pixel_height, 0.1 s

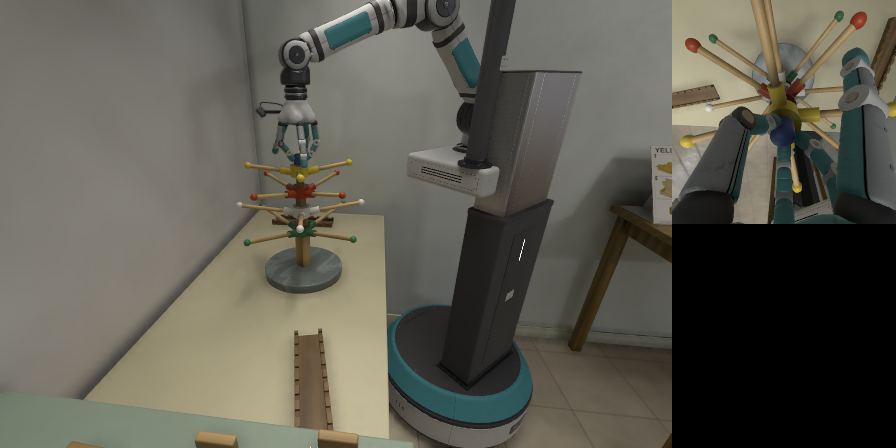R -105 196 908, 0 100 0, 85 0 53, 23, tips 0 -20 146, 96 -31 142, 11 15 146, -11 16 146, -90 -29 145. Base. Camera 576, 0 41 91, 100 0 0

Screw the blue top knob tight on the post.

R298155380500501500488t500499500i500500500l500500500 B500500500
